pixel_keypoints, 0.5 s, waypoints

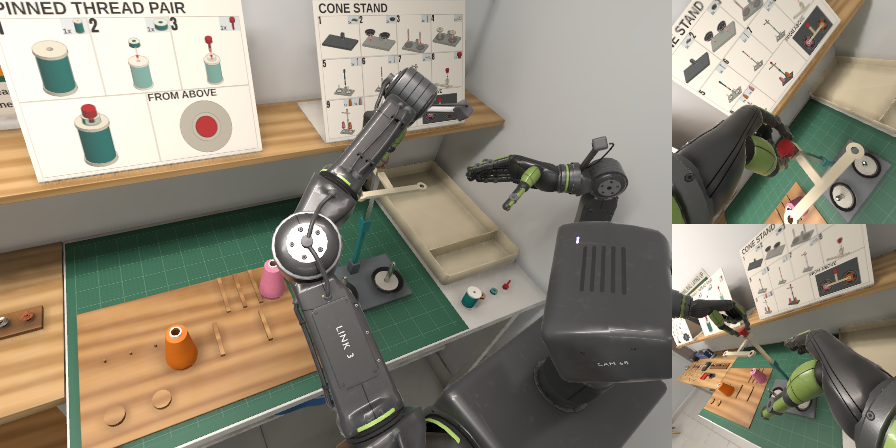R 324 -78 852, -88 48 -5, -41 -68 60, 96, tips 15 -12 123, 21 106 124, 4 106 125, -13 107 122, -28 104 102. L 99 -140 841, -14 69 71, 4 72 -69, 8, tips 3 -30 124, 24 -62 125, 6 -44 69, -10 -42 62, -22 -41 56. Base. Camera 1681, 14 -70 -70

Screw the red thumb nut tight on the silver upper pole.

Rt500500500i500500500m500500500r500500500l500500500 L561322501547403504545394499t492499500i509501500m500500500r500500500l500500500 B500500500
